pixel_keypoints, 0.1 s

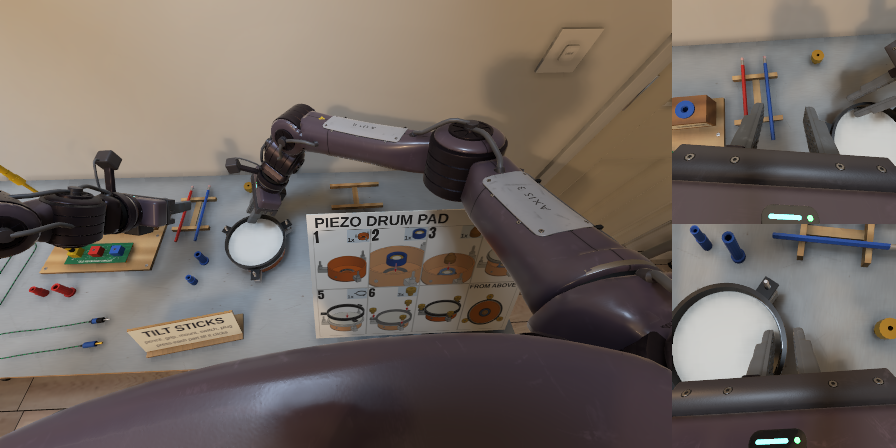R -215 -25 674, -53 56 64, -26 -82 51, 20. L -356 -43 578, 8 -17 98, 99 12 -6, 44. Base. Camera 1426, 0 -53 -85

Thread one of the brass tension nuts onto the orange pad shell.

R434432482 L291479500352472500325467500 B500500500
